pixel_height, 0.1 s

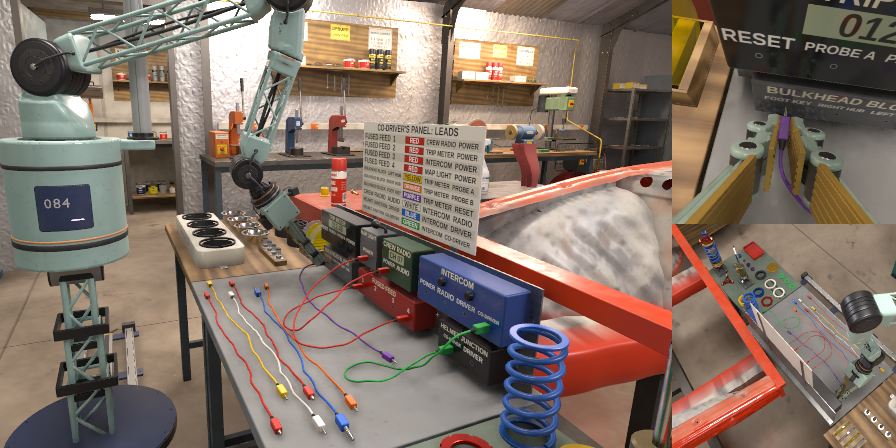R -56 422 1371, 55 79 26, 42 0 -91, 11. Camera 483, 0 23 97, 100 -1 0

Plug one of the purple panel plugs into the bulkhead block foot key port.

R319255062500500499489
